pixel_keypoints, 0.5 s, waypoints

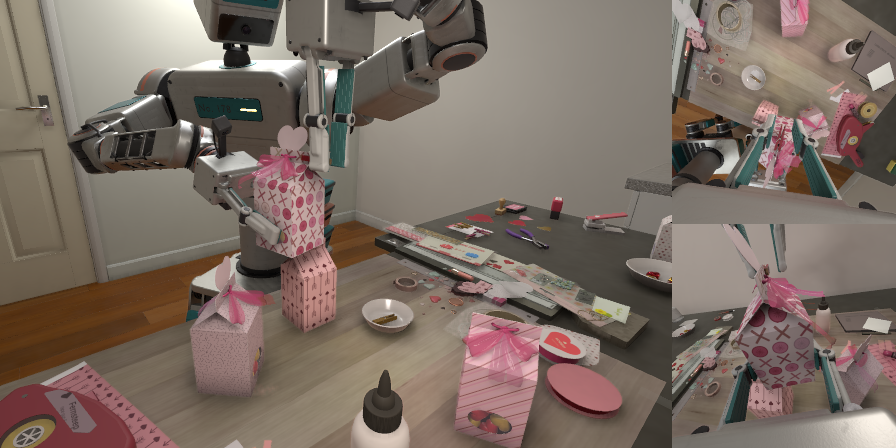R -70 0 564, 74 53 -42, -61 25 -75, 71. L -8 -90 483, -3 94 34, -60 25 -76, 30. Camera 1133, 3 -94 -33

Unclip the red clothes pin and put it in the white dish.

R404441501472488497432510504 L495245500488397524497394477
